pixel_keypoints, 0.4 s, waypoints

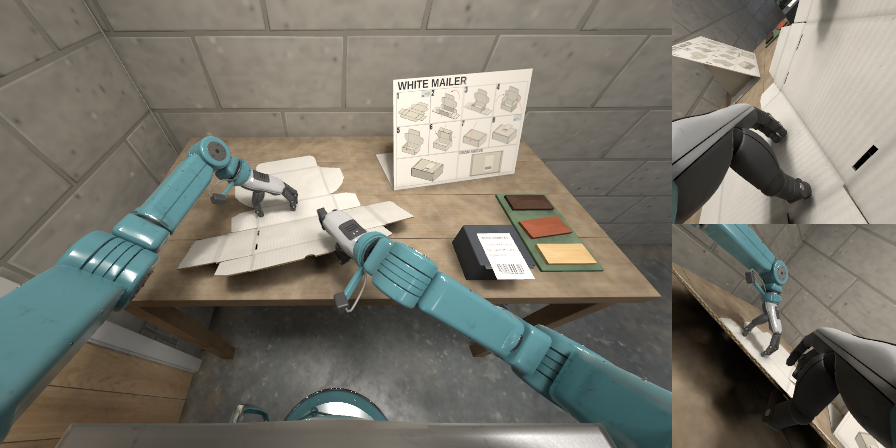R -12 34 515, -22 28 94, -45 -88 15, 26, tips 16 18 107, 16 75 107, 7 44 74. L -168 -41 679, 1 61 79, -95 24 -18, 75, tips 15 -2 124, 21 -92 125, 4 -92 125. Base. Head 0 52. Camera 522, 0 -62 -78

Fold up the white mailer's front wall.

R496420500497488473490466493t500501499i500500500m500500500 L432437524428489521455480518t495490500i499500500m499494502 B500500500 E501500
